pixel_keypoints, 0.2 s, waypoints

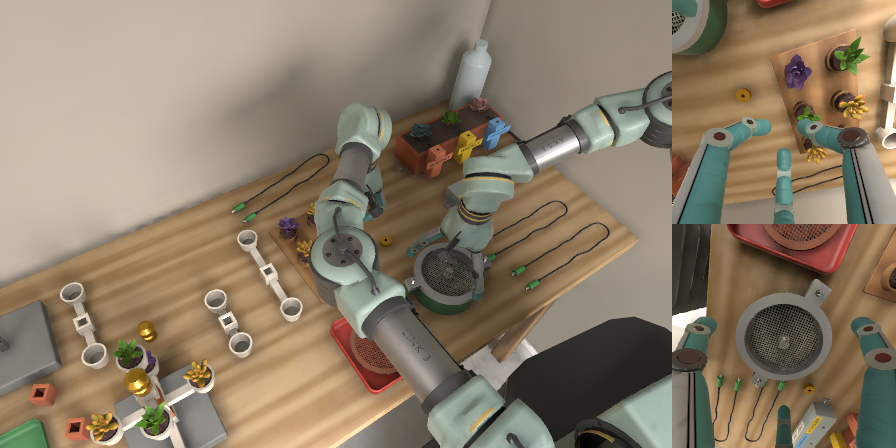R 237 69 975, -3 60 80, -36 -75 55, 142, tips 0 -87 144, 75 43 144, -74 43 144. L 39 -22 1026, -4 60 80, -66 58 -47, 35, tips 0 26 146, 22 -13 146, -22 -13 147. Base. Camera 918, 3 -60 -80

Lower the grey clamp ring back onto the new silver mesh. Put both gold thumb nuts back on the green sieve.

R633486511637587513600497508t500515502i489494502m510494502 L528426501514496500533472503t500501500i501499500m500500500 B500500500
